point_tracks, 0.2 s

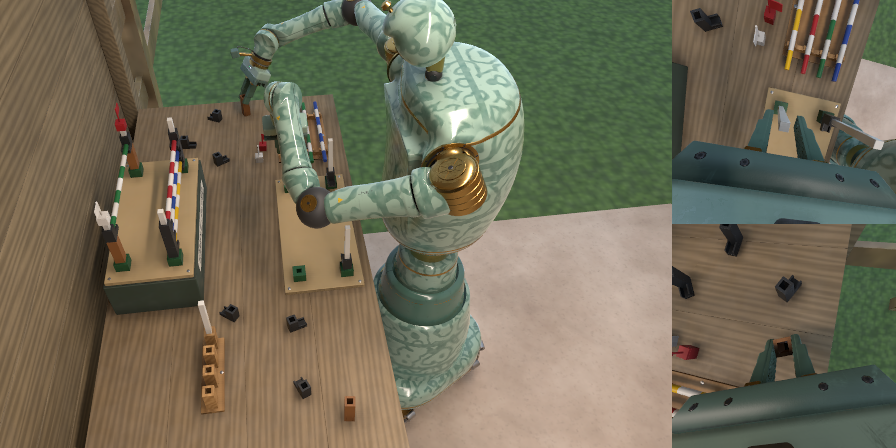R -298 -411 1895, -44 77 47, -49 -64 59, 22. L -134 -206 1569, -4 44 89, 99 -9 9, 30. Base. Camera 1188, 0 -67 -74
0: (257.3, 64.1, 1.839)
1: (246.1, 100.3, 1.883)
2: (241.0, 93.8, 1.907)
10: (283.6, 120.0, 1.461)
11: (294.8, 146.1, 1.571)
12: (276.2, 147.6, 1.567)
base: (0.000, 0.000, 0.000)

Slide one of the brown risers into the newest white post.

0: (257.3, 63.9, 1.838)
1: (245.5, 99.5, 1.885)
2: (241.4, 94.3, 1.904)
10: (283.6, 119.7, 1.460)
11: (294.8, 145.8, 1.570)
12: (276.2, 147.3, 1.565)
base: (0.000, 0.000, -0.001)
